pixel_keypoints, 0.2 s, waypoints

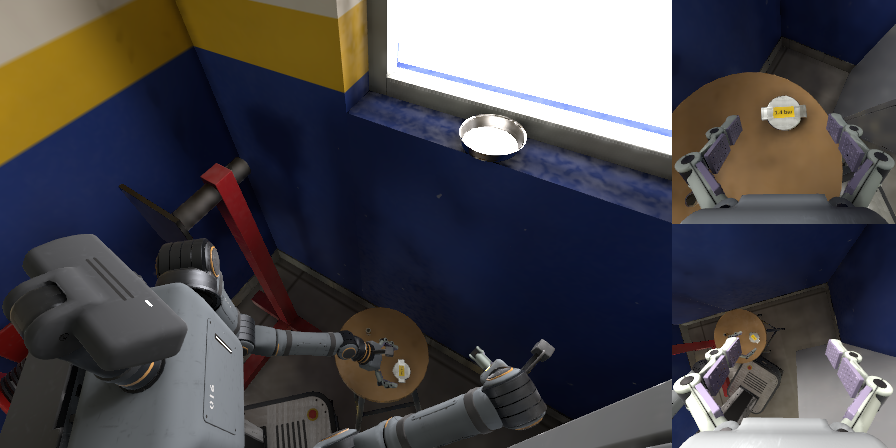R 334 308 726, 35 26 90, 65 63 -43, 106. L 194 467 1183, 73 48 49, -13 80 -59, 106. Camera 1895, -10 -60 -79

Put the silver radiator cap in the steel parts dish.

R669741500 L537701514562746514562687513
